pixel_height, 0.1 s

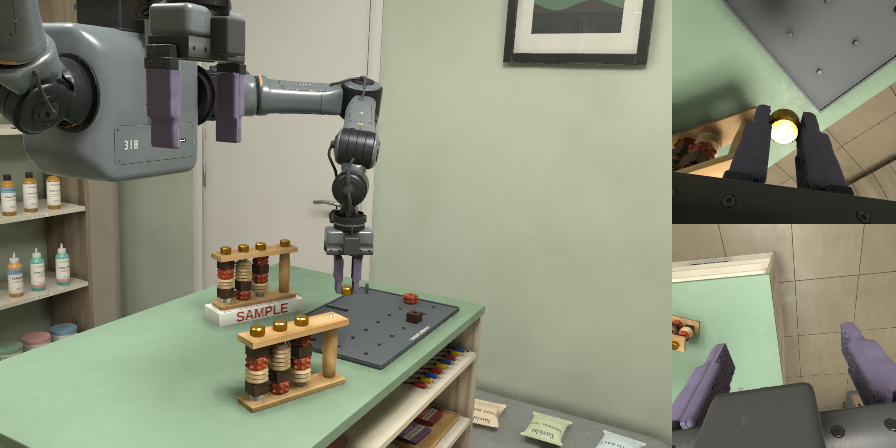R -139 49 674, 0 100 0, -43 0 -90, 94. L 37 397 1289, 0 100 0, 99 0 13, 25. Base. Camera 563, 1 20 98, 100 -4 0

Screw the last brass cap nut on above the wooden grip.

R198132515500500500500 L342288173500481500476 B500500500
